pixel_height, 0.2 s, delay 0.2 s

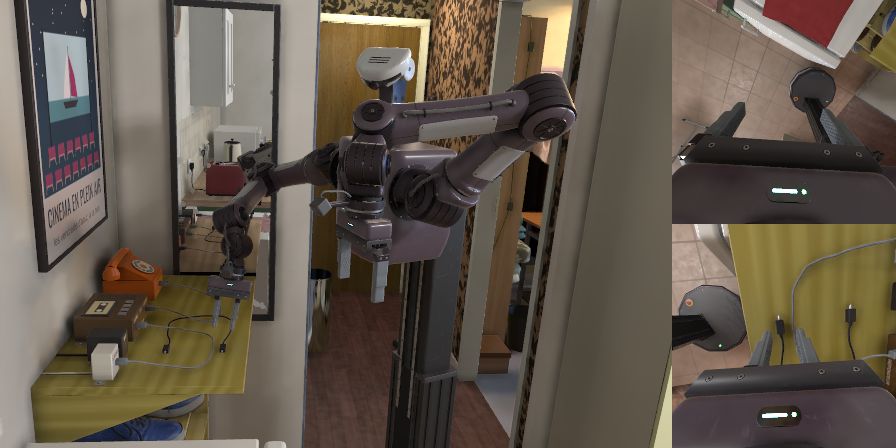R -263 661 1397, -12 95 -29, -99 -14 -6, 34. L 59 357 944, 0 100 0, -45 0 89, 110. Base. Camera 732, 1 26 97, 100 -5 0

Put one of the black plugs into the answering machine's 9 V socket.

R222327063501499498500 L359281376500500500500 B500500500
